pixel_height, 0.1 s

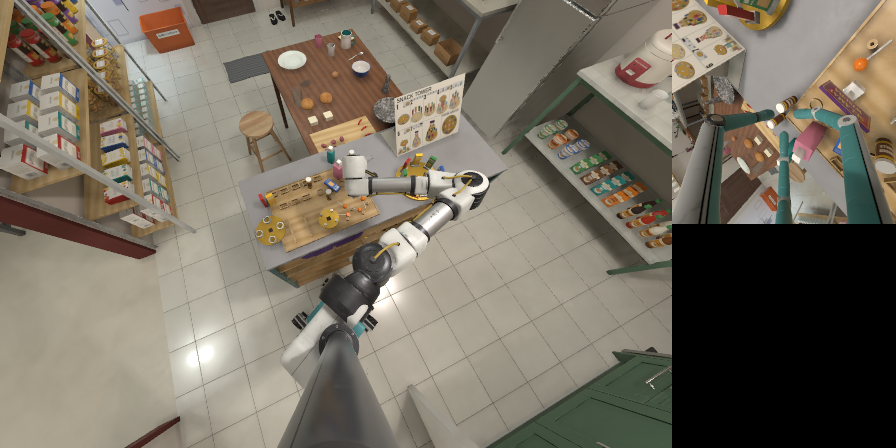R 108 875 641, 17 79 58, -82 44 -36, 34, tips 0 -23 199, 20 12 200, -20 12 200. Base. Head -50 68. Camera 1041, 0 93 37, 100 0 0

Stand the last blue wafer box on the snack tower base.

R359165166500500500506t500497500i503502500m497501500 B500500500 E500500
